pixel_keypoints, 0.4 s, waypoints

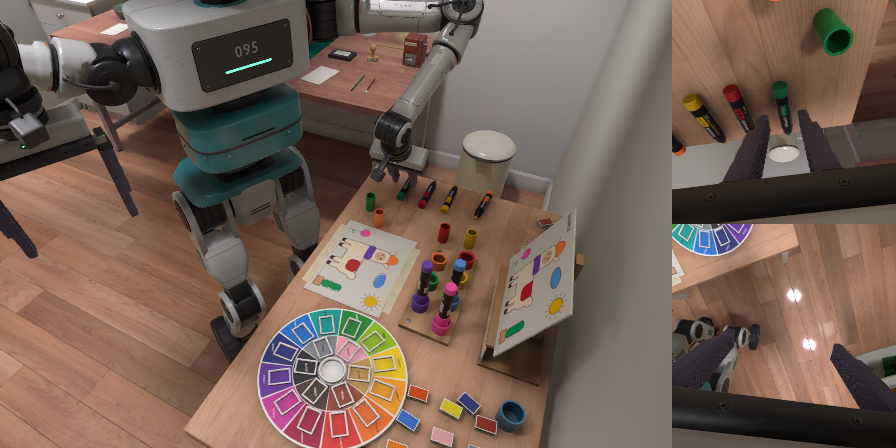R -368 3 615, 2 72 70, -81 42 -41, 128. L 183 -118 1125, 25 31 92, -89 -31 34, 38. Base. Camera 759, -2 -72 -70

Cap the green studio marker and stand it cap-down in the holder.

R205399500 L562419523556443521577452521 B500500500
